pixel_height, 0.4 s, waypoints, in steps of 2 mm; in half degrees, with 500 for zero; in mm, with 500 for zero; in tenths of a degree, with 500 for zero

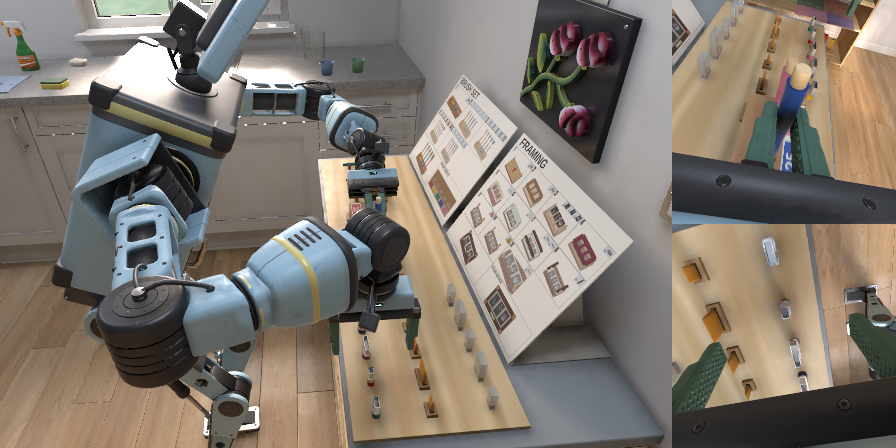R 46 601 557, 0 100 1, -100 0 -7, 110. L 77 579 891, 7 42 -90, -100 0 -8, 14. Base. Camera 1559, -1 55 83, 100 2 0

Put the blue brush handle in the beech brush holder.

R372342479 L377230475500500500486 B500500500
